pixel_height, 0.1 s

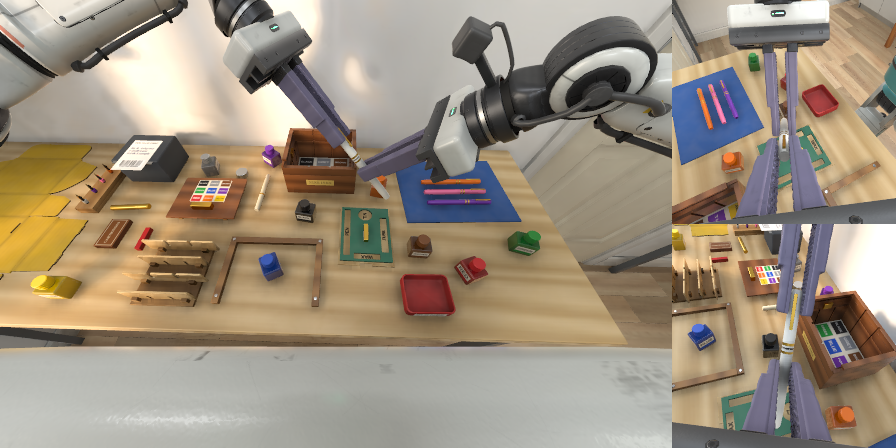R 58 271 299, -64 71 30, 42 0 91, 12. L 3 220 324, 64 71 -29, -35 -7 -93, 13. Base. Head 0 56. Camera 452, 0 83 56, 100 0 0

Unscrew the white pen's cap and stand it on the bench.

R368168181500500500488 L336133234465461516487 B500500500 E499500
